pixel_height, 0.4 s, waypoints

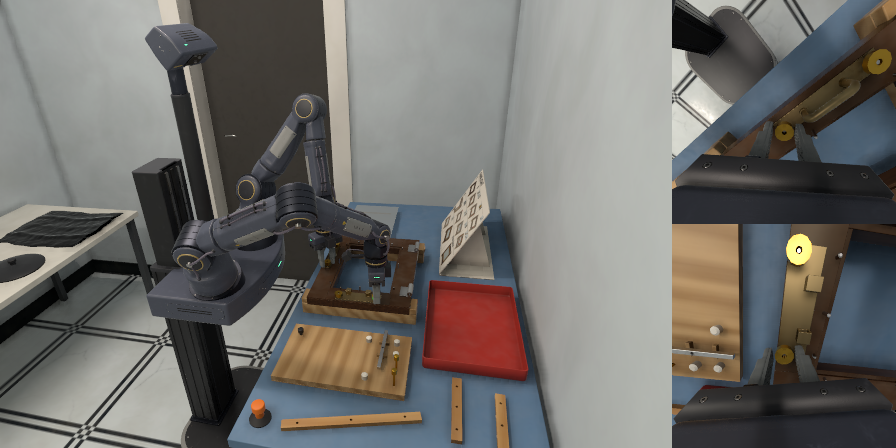R 82 815 1115, 0 100 0, 3 0 100, 31. L -75 816 1334, 1 100 0, 85 -1 53, 31. Base. Camera 907, -2 45 89, 100 5 0

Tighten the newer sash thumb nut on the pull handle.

R375295092500582500487 L326260092500583500487 B500500500
